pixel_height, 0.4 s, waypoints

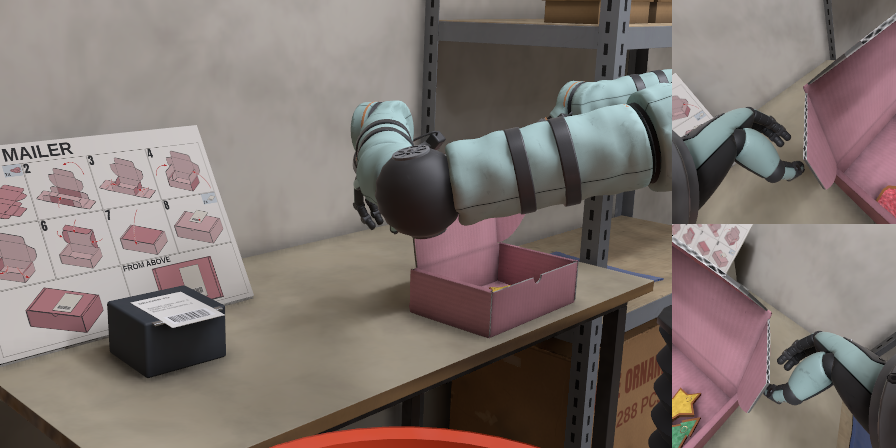R 296 326 1496, -22 93 -29, -81 -1 59, 33, tips 13 18 104, 18 63 105, 3 64 105. L 77 327 1293, 31 93 20, 52 1 -85, 33, tips 13 -17 104, 18 -62 105, 3 -63 105. Base. Camera 471, 0 25 97, 100 -1 0

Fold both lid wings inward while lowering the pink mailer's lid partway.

R503195145500500500501t500498500i500500501m500499500 L384222145500500500501t500501500i500499501m500500500 B500500500
